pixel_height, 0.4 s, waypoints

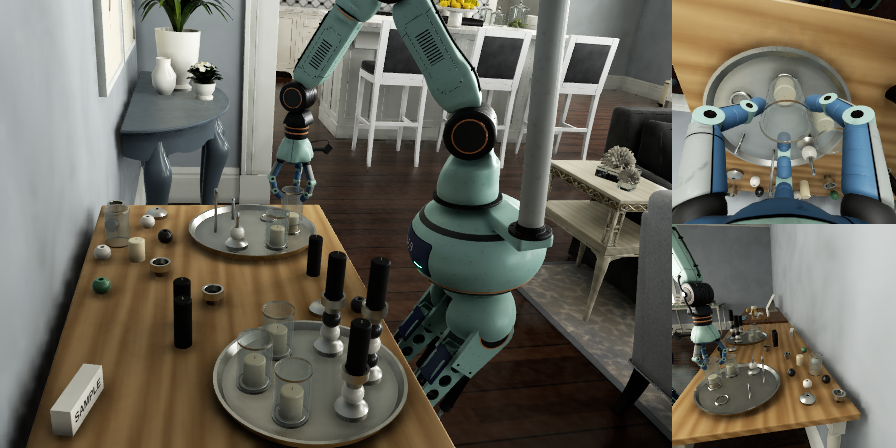R -64 534 1445, 1 100 0, -15 0 -99, 51, tips 0 -31 145, 30 17 146, -30 17 146. Base. Camera 650, 4 39 92, 100 -9 0

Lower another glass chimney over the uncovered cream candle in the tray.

R291200092500500500485t500510497i479494493m522493492 B500500500
